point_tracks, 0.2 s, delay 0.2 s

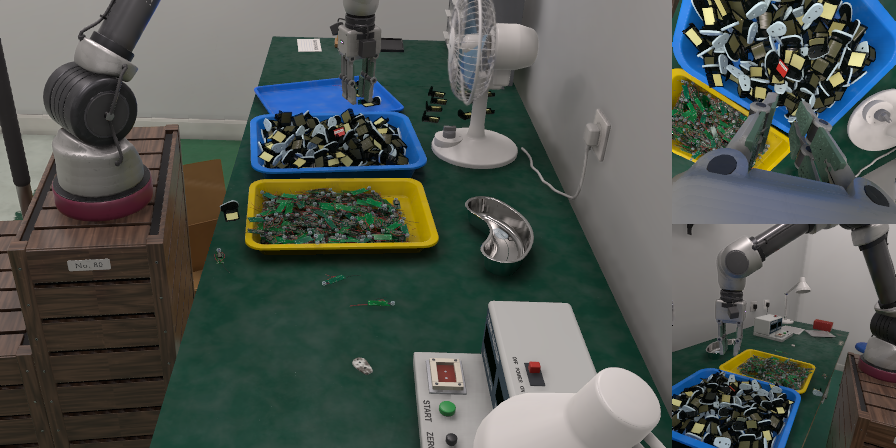R 47 -292 1703, -2 86 51, 91 -20 36, 26. Camera 1587, 2 -85 -52
0: (358.4, 37.7, 1.641)
1: (347.0, 92.4, 1.695)
2: (365.9, 89.5, 1.712)

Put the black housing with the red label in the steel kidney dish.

0: (335.5, 31.5, 1.681)
1: (325.1, 85.0, 1.734)
2: (343.7, 82.2, 1.751)
